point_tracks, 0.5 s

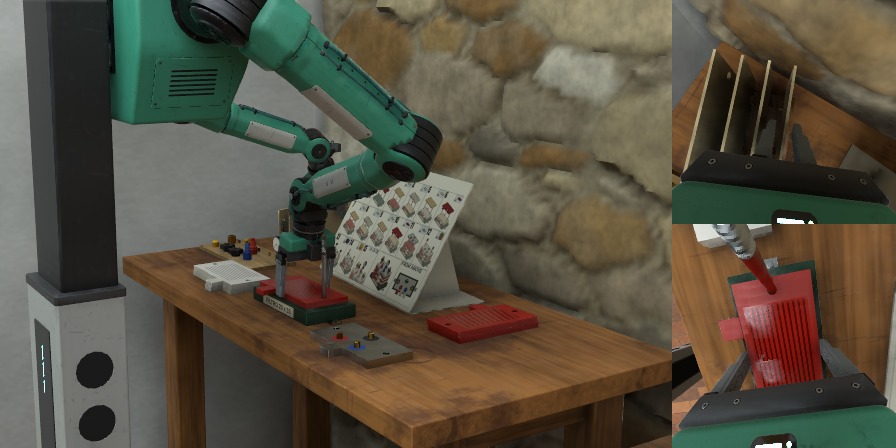R -69 132 2159, -9 93 35, 85 -11 52, 99. L 3 -31 2664, 28 79 54, 79 13 -60, 24. Base. Camera 1457, 0 -98 -21
0: (307.1, 232.9, 2.116)
1: (277.5, 289.7, 2.128)
2: (326.3, 281.6, 2.190)
10: (322.9, 173.5, 2.600)
11: (342.8, 212.2, 2.651)
12: (329.5, 210.2, 2.678)
base: (0.000, 0.000, 0.000)

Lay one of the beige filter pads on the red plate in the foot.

0: (306.8, 232.8, 2.117)
1: (274.9, 289.9, 2.125)
2: (328.1, 281.2, 2.193)
10: (322.8, 173.4, 2.599)
11: (339.0, 211.6, 2.658)
12: (333.0, 210.7, 2.670)
